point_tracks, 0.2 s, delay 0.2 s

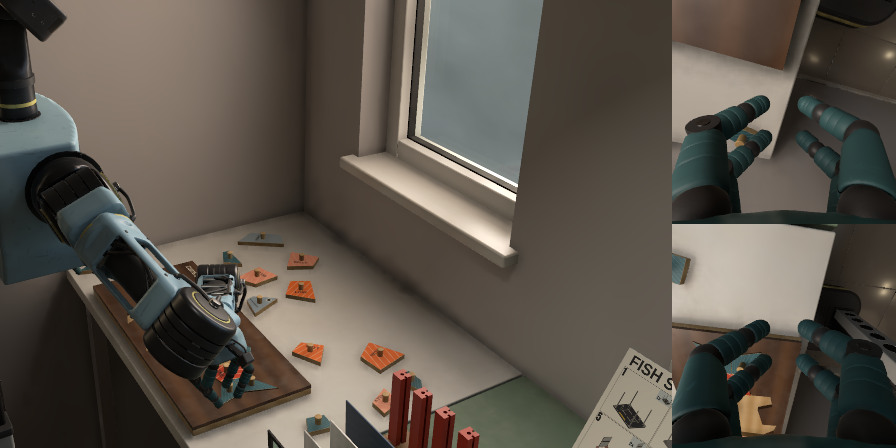R -202 296 1472, -3 89 45, -76 27 -59, 23, tips 19 -20 131, 19 20 131, -19 20 131, -19 -20 131. L -609 94 1983, -3 90 44, -68 30 -66, 23, tips 19 20 131, 19 -20 131, -19 -19 131, -19 20 131. Base. Camera 1872, 3 -90 -44
0: (219.0, 333.6, 1.418)
1: (231.6, 385.3, 1.485)
2: (211.0, 394.8, 1.459)
3: (0.019, -0.020, 0.131)
4: (0.019, 0.020, 0.131)
5: (-0.019, 0.020, 0.131)
6: (-0.019, -0.020, 0.131)
10: (74.9, 217.4, 1.930)
11: (72.2, 265.6, 1.969)
12: (88.3, 259.5, 1.998)
13: (0.019, 0.020, 0.131)
14: (0.019, -0.020, 0.131)
15: (-0.019, -0.019, 0.131)
16: (-0.019, 0.020, 0.131)
base: (0.000, 0.000, 0.000)

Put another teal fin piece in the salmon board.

0: (220.3, 333.7, 1.419)
1: (232.7, 385.4, 1.486)
2: (212.2, 394.8, 1.460)
10: (72.8, 215.6, 1.960)
11: (70.0, 263.1, 1.998)
12: (85.9, 257.1, 2.027)
16: (-0.019, 0.020, 0.130)
